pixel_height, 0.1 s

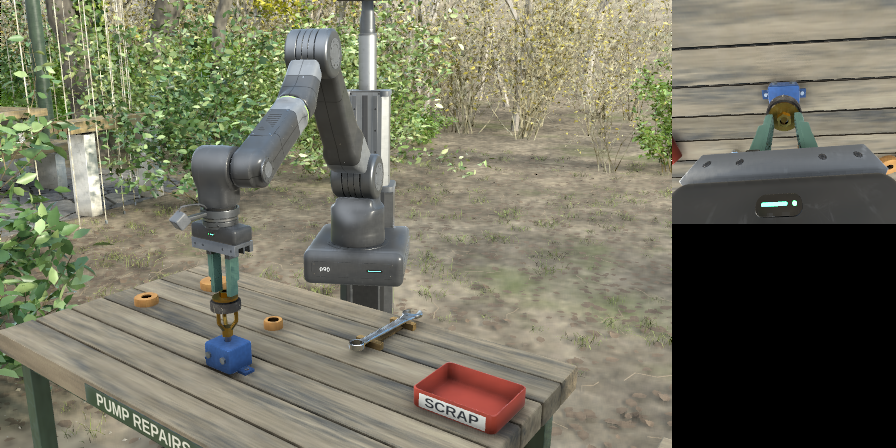R -210 411 1121, 0 100 0, -81 0 59, 29. Base. Camera 570, 0 25 97, 100 1 0

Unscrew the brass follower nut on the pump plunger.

R224286158500543500500 B500500500
